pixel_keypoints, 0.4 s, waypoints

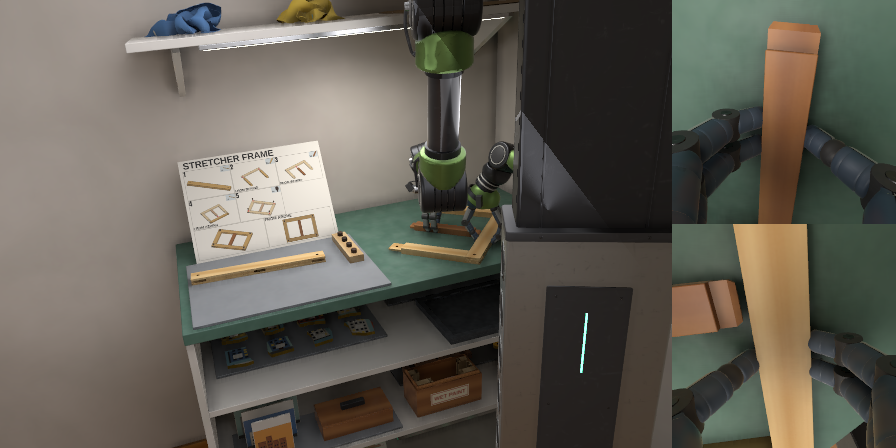R 412 35 1527, 15 93 34, 87 4 -48, 32, tips 0 -25 145, 12 24 146, -12 24 146. L 290 3 1635, 5 95 31, 46 -30 83, 24, tips 0 21 144, 12 -21 146, -12 -20 146. Base. Camera 662, -9 -92 -38

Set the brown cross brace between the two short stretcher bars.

R645457500641518498654519503t500520493i500482494m500483494 L598443500600499496596504503t500480491i500517494m500519493 B500500500
